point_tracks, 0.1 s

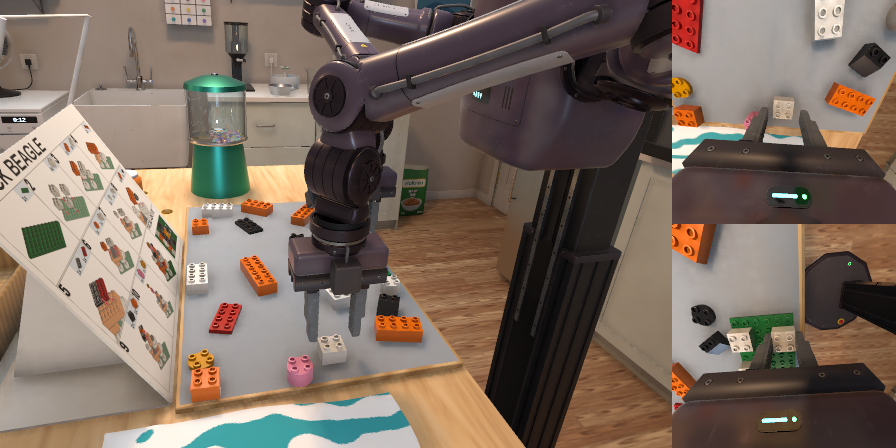R 47 11 883, -5 91 41, 96 -6 27, 31. L -3 131 580, -5 91 41, 96 -6 26, 44. Base. Camera 410, 5 -91 -41
0: (364.3, 169.4, 0.834)
1: (347.0, 229.8, 0.876)
2: (371.7, 228.0, 0.890)
10: (337.7, 241.8, 0.530)
11: (356.8, 323.2, 0.588)
12: (307.8, 329.3, 0.571)
base: (0.000, 0.000, 0.000)

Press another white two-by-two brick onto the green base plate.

0: (364.3, 171.5, 0.835)
1: (354.5, 231.1, 0.881)
2: (364.3, 230.4, 0.887)
10: (337.7, 241.9, 0.530)
11: (356.8, 323.3, 0.588)
12: (307.8, 329.4, 0.571)
